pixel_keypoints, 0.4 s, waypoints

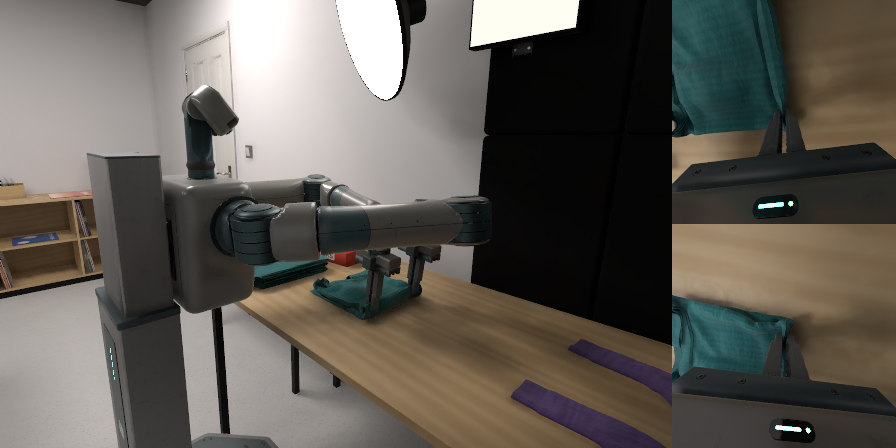R 246 207 1216, -8 95 31, 64 28 -71, 8. L 105 232 1094, -8 95 30, 65 28 -71, 7. Base. Camera 512, 0 -97 -22

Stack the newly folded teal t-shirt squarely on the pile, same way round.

R555476547551528536555529542 L513487554513545548510543542 B500500500
